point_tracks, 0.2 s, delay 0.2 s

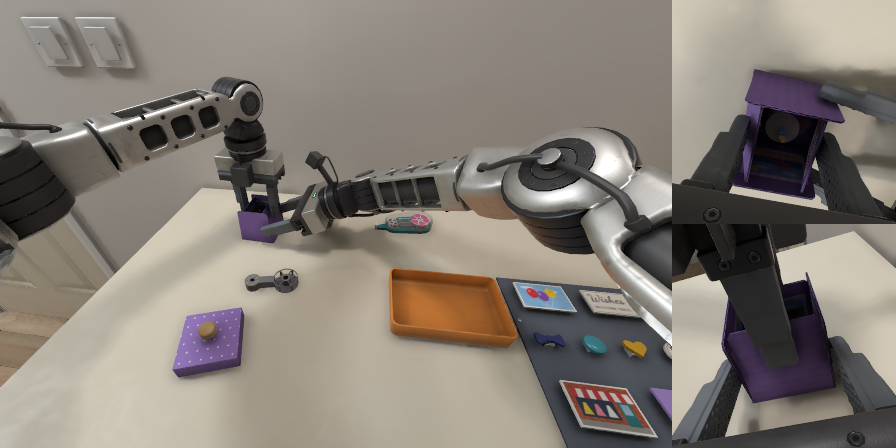R -124 -11 568, -89 23 40, 19 -60 78, 69. L -155 -30 561, 0 79 61, 98 11 -15, 52. Base. Head 5 38. Camera 378, 0 -79 -61
0: (325.7, 202.8, 0.520)
1: (266.4, 231.1, 0.533)
2: (282.1, 205.8, 0.602)
10: (247.4, 152.5, 0.488)
11: (275.7, 210.1, 0.556)
12: (242.3, 206.3, 0.567)
base: (0.000, 0.000, 0.000)
head: (0.089, 0.662)

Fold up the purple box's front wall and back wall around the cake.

0: (325.7, 202.7, 0.520)
1: (266.8, 230.3, 0.535)
2: (281.7, 206.4, 0.600)
10: (247.3, 152.5, 0.488)
11: (281.3, 210.8, 0.555)
12: (236.9, 205.8, 0.569)
